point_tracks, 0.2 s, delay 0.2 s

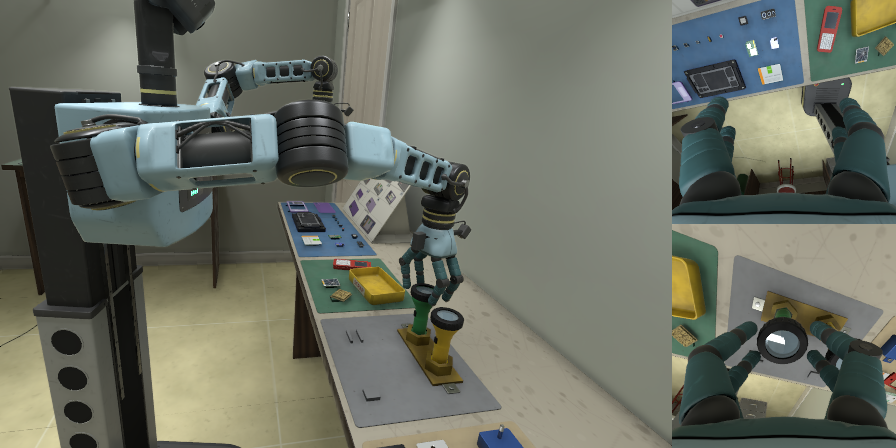R 180 128 763, -8 95 31, 52 30 -80, 54, tips 19 -35 131, 19 35 131, -19 35 131, -19 -36 131. L -49 -228 1154, -7 95 31, 2 31 -95, 112, tips 19 66 131, 19 -66 131, -19 -66 131, -19 66 131. Base. Camera 467, 7 -95 -31
0: (435.2, 230.7, 0.726)
1: (412.9, 279.9, 0.792)
2: (439.4, 296.1, 0.734)
3: (0.019, -0.035, 0.131)
4: (0.019, 0.035, 0.131)
5: (-0.019, 0.035, 0.131)
6: (-0.019, -0.036, 0.131)
10: (321.2, 105.5, 1.117)
11: (318.2, 150.0, 1.091)
12: (319.2, 144.6, 1.216)
13: (0.019, 0.066, 0.131)
14: (0.019, -0.066, 0.131)
15: (-0.019, -0.066, 0.131)
16: (-0.019, 0.066, 0.131)
base: (0.000, 0.000, 0.000)

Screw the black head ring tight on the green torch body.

0: (435.0, 230.8, 0.726)
1: (407.1, 286.5, 0.762)
2: (443.9, 288.9, 0.764)
6: (-0.019, -0.035, 0.131)
10: (321.2, 105.5, 1.116)
11: (318.2, 150.0, 1.091)
12: (319.2, 144.6, 1.216)
